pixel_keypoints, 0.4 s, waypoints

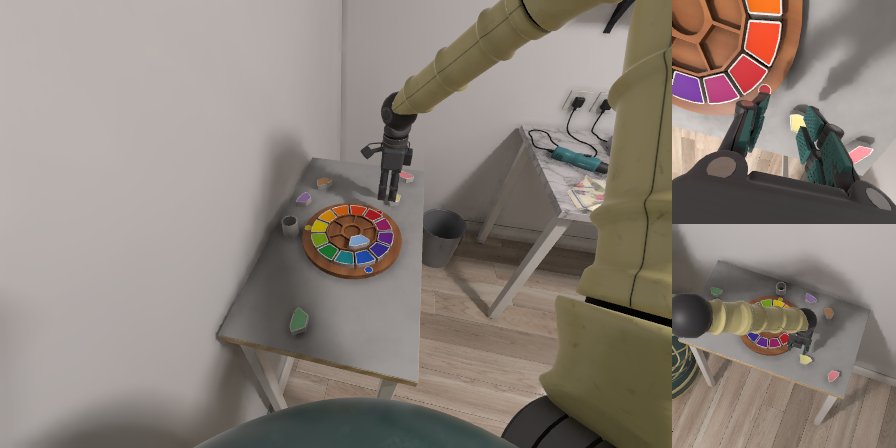R 151 -101 862, 0 72 69, 20 -68 71, 47. Base. Camera 609, 0 -71 -70

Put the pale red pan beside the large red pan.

R575364638564421633572408618 B500500500
